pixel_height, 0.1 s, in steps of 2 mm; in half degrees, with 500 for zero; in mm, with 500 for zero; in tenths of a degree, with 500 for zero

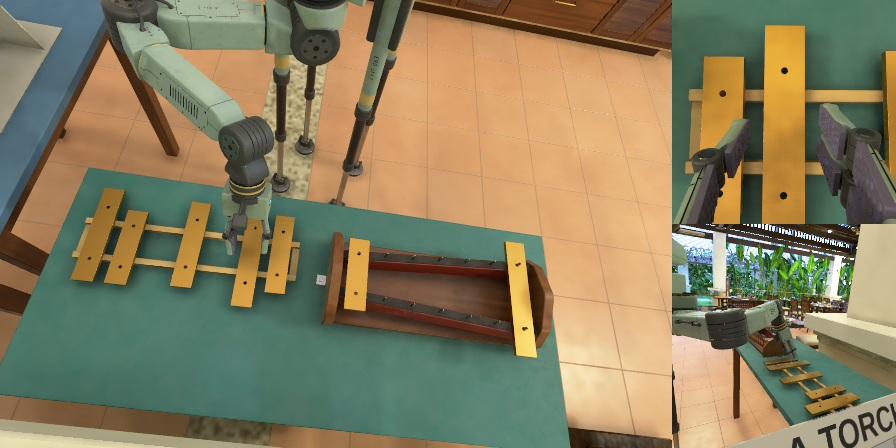R -89 750 274, -3 91 -41, -100 0 7, 54. Base. Camera 1592, 12 91 40, 99 -13 0

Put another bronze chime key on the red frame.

R248245414 B500500500
